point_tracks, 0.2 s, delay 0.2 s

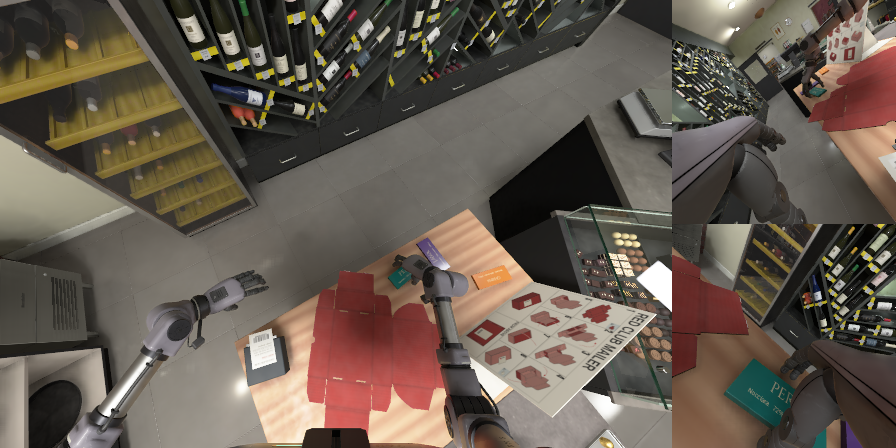R 272 193 886, 0 41 91, -62 -72 32, 82, tips 15 -2 125, 25 96 126, 5 96 125, -11 40 66, -27 37 60. L -281 234 725, 20 27 94, -80 61 -1, 96, tips 15 12 123, 26 -105 124, 5 -106 125, -16 -106 122, -40 -102 103. Base. Head 0 66. Camera 1785, 0 -41 -91
0: (413.7, 264.7, 0.776)
1: (413.3, 282.3, 0.870)
2: (394.8, 261.9, 0.902)
3: (0.015, -0.002, 0.125)
4: (0.025, 0.096, 0.126)
5: (0.005, 0.096, 0.125)
6: (-0.011, 0.040, 0.066)
7: (-0.027, 0.037, 0.060)
10: (223.6, 296.9, 0.612)
11: (234.1, 306.2, 0.725)
12: (262.6, 284.5, 0.726)
13: (0.015, 0.012, 0.123)
14: (0.026, -0.105, 0.124)
15: (0.005, -0.106, 0.125)
16: (-0.016, -0.106, 0.122)
17: (-0.040, -0.102, 0.103)
base: (0.000, 0.000, 0.000)
head: (0.001, 1.153)

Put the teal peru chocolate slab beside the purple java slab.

0: (413.4, 265.1, 0.779)
1: (412.8, 282.3, 0.873)
2: (394.8, 262.5, 0.905)
3: (0.015, 0.000, 0.125)
4: (0.025, 0.094, 0.126)
5: (0.005, 0.092, 0.125)
6: (-0.011, 0.040, 0.065)
7: (-0.027, 0.038, 0.060)
head: (-0.001, 1.153)
